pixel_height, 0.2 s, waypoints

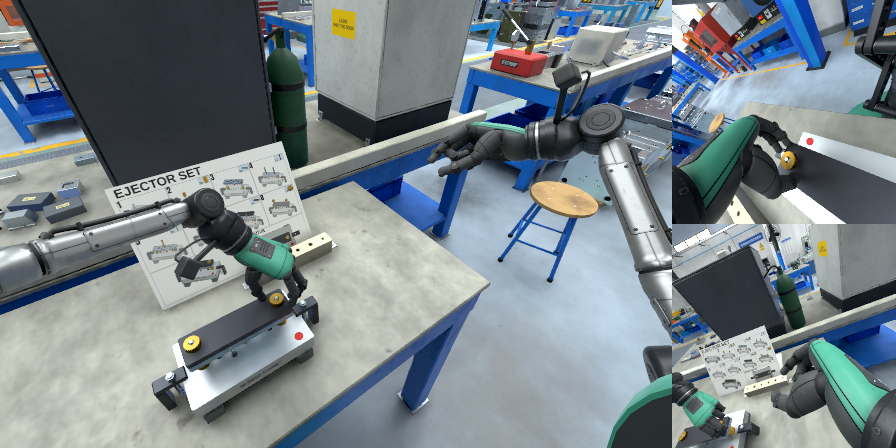R 187 273 489, -82 54 -16, -18 0 98, 16, tips 15 25 124, 15 68 125, 6 44 74, -10 40 66, -22 39 60. L -110 492 360, 0 100 -1, -100 0 8, 39, tips 15 -18 124, 24 -73 125, 4 -71 124, -10 -42 59, -22 -41 54. Base. Head -15 39. Camera 638, 0 65 76, 100 -1 0

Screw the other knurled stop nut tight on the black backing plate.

R439163364500500500499t500500500i499500500m500500500r500500500l500500500 L277296146500460500501t500498500i500499500m502497501r500501505l501501503 B500500500 E500499
